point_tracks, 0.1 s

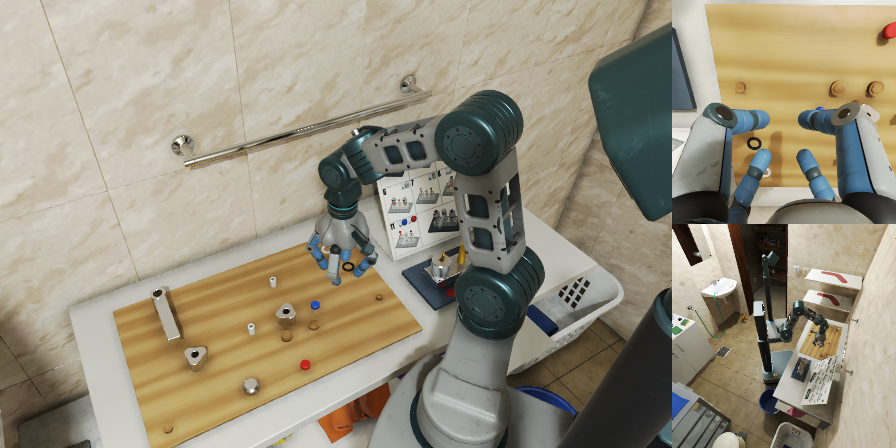R 11 92 1113, -1 75 67, -96 -19 20, 53, tips 0 -36 157, 36 0 157, 0 36 157, -36 0 158. Base. Camera 916, 2 -74 -67
0: (341.1, 224.3, 1.033)
1: (356.5, 269.2, 1.106)
2: (323.8, 262.3, 1.120)
3: (0.000, -0.036, 0.157)
4: (0.036, 0.000, 0.157)
5: (0.000, 0.036, 0.157)
6: (-0.036, 0.000, 0.158)
base: (0.000, 0.000, 0.000)

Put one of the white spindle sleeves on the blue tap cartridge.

0: (315.6, 222.7, 1.040)
1: (332.3, 267.4, 1.113)
2: (300.1, 260.4, 1.127)
3: (0.000, -0.037, 0.157)
4: (0.037, 0.000, 0.157)
6: (-0.037, 0.000, 0.158)
